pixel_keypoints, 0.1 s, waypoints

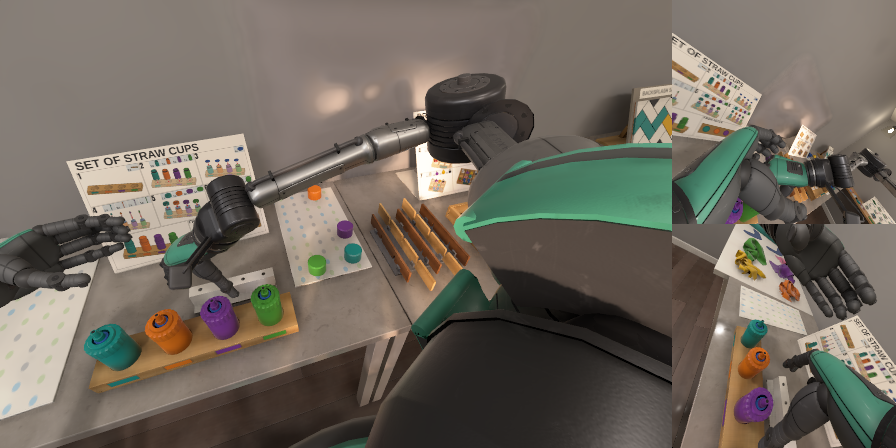R -241 113 494, -1 73 69, -98 -15 15, 96, tips 15 -12 123, 23 104 125, 6 106 126, -10 40 70, -21 39 61. L -312 33 358, 99 -4 14, 14 67 -73, 82, tips 15 2 124, 21 -95 125, 4 -95 125, -12 -96 122, -27 -93 108. Base. Head -44 42. Camera 613, 1 -73 -68

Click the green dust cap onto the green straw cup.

R349513510399589510349574506t500512501i501489500m500488499r500501496l500501499 L156543498241581504280499494t500500500i500501500m500500500r500500500l499496498 B500500500 E505500
